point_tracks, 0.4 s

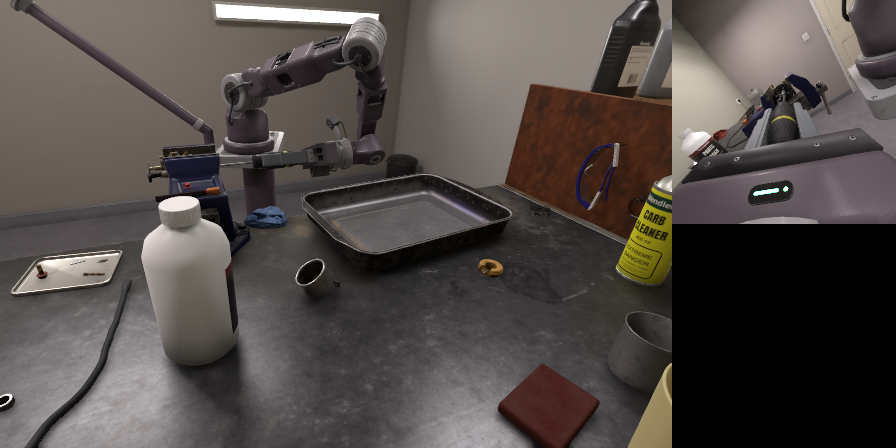R -149 -134 793, -92 15 -36, -38 -7 92, 35. Camera 1256, 3 -89 -46
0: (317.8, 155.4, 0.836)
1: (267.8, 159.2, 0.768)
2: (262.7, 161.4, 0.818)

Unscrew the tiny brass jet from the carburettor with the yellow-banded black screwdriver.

0: (317.7, 155.5, 0.833)
1: (267.1, 159.6, 0.769)
2: (262.8, 161.5, 0.810)
